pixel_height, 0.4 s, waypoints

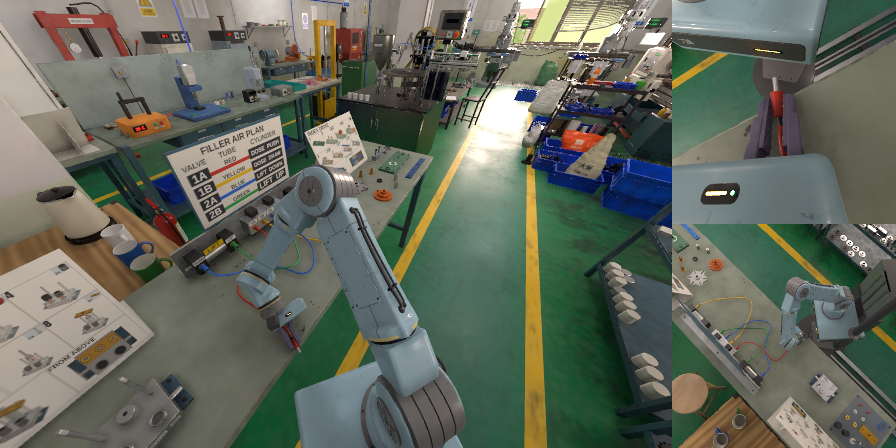R -118 627 236, 50 61 -62, -78 1 -63, 12. Camera 641, 0 66 75, 100 0 0

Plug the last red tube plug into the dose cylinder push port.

R287322095500488500488
